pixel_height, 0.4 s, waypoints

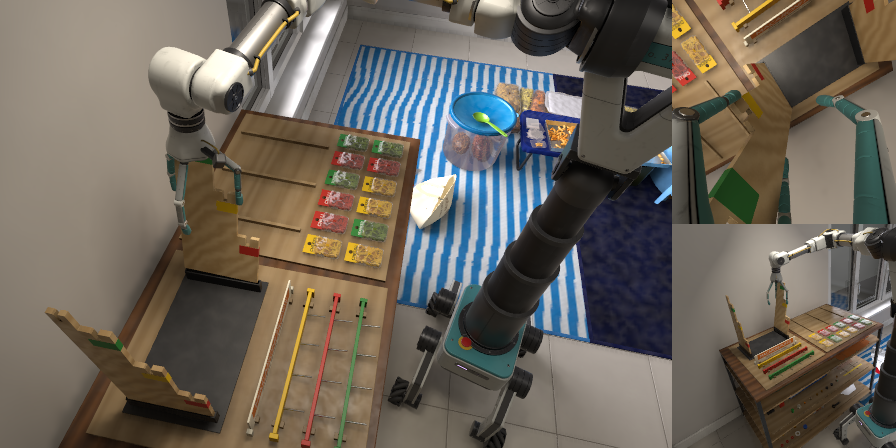R -249 729 611, -7 99 -8, -95 -9 -31, 135, tips 0 -79 200, 54 31 203, -69 41 200. Base. Camera 1020, 3 79 62, 100 -4 0

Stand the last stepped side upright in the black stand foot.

R196221282516501496485t501512502i500500500m513485502 B500500500
